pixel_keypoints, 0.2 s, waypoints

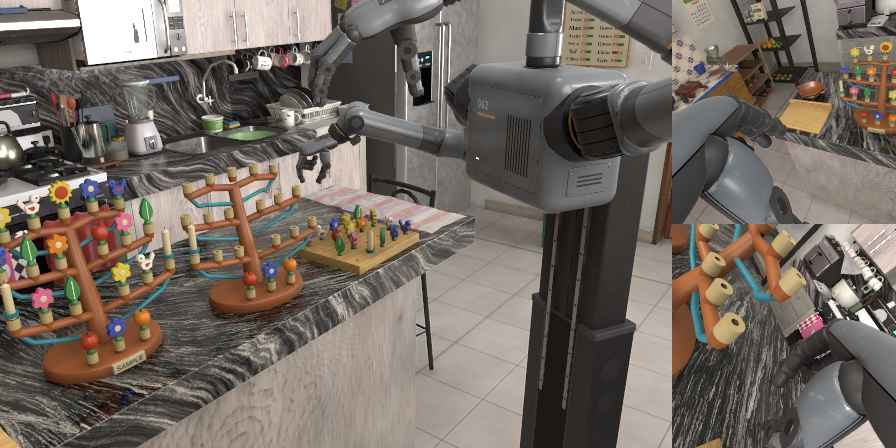R -73 -133 1769, -15 88 45, -99 -11 -11, 17, tips 17 23 124, 26 70 125, 6 44 75, -13 40 66. L 38 -167 743, -7 77 63, 99 0 11, 96, tips 17 13 122, 29 -106 123, 6 -107 125, -18 -107 121. Base. Camera 743, -3 -94 -35

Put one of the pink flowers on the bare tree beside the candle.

R484382528484440527472437526t500500500m500500500r500500500 L541145498 B500500500
